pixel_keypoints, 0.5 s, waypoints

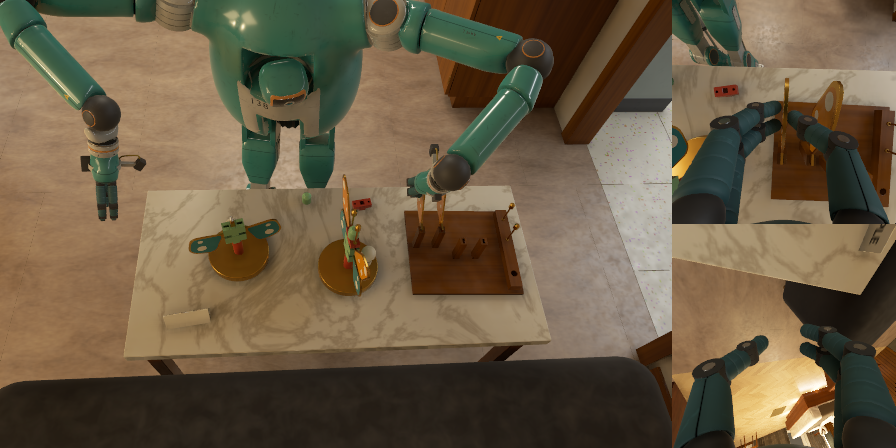R -519 -37 1189, -20 79 58, 36 61 -71, 35, tips 0 -26 145, 12 26 147, -12 25 147. L 211 -82 1259, -7 8 99, 100 0 7, 5, tips 0 12 146, 12 -11 147, -12 -10 147. Base. Camera 1193, 6 -50 -86

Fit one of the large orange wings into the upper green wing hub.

R269407500272465498273484502t500500500i500500500m500499500 L599434495590446495583445495t500485494i500512496m500513495 B501500500
